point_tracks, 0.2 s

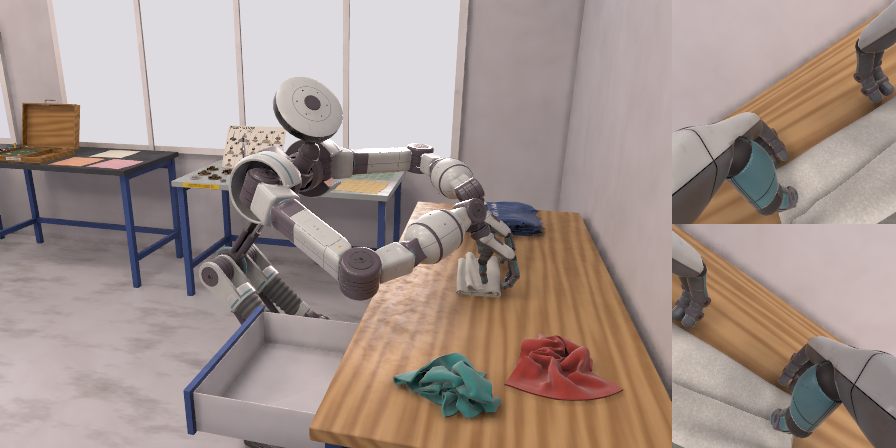R 520 185 1823, -7 94 33, 96 15 -22, 41, tips 21 28 154, 30 89 155, 6 89 154. L 571 118 2026, -7 94 32, -97 -14 22, 45, tips 22 -25 153, 30 -91 154, 6 -91 154. Base. Camera 1587, 0 -95 -31
0: (500.1, 245.3, 1.784)
1: (484.4, 277.8, 1.830)
2: (503.4, 281.0, 1.817)
3: (0.021, 0.028, 0.154)
4: (0.030, 0.089, 0.155)
5: (0.006, 0.089, 0.154)
10: (497.2, 224.3, 1.987)
11: (482.8, 254.1, 2.033)
12: (501.2, 256.8, 2.019)
13: (0.022, -0.025, 0.153)
14: (0.030, -0.091, 0.154)
15: (0.006, -0.091, 0.154)
base: (0.000, 0.000, 0.000)

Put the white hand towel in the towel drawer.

0: (500.3, 245.6, 1.784)
1: (484.6, 278.0, 1.830)
2: (503.6, 281.2, 1.817)
3: (0.021, 0.027, 0.154)
5: (0.006, 0.089, 0.155)
10: (497.2, 224.9, 1.988)
11: (482.7, 254.6, 2.034)
12: (501.2, 257.3, 2.020)
